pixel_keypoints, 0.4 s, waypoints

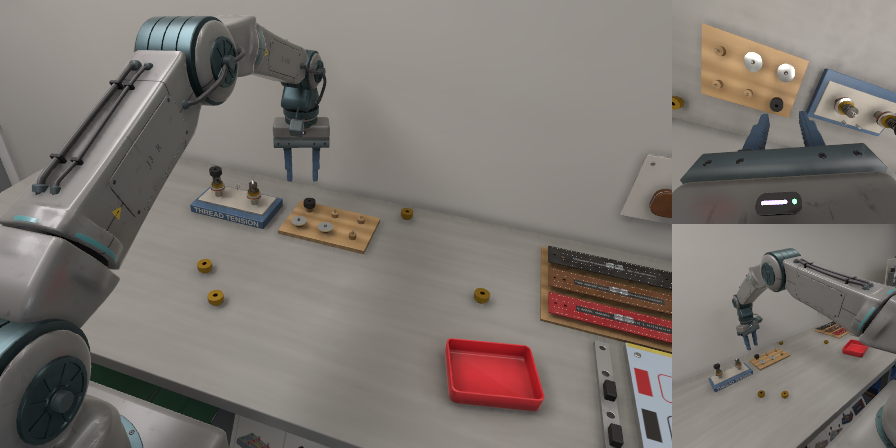R -71 -105 1019, -2 82 58, -100 1 -5, 42. Base. Camera 1435, 3 -81 -58

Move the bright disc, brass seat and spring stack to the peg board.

R424327486 B500500500
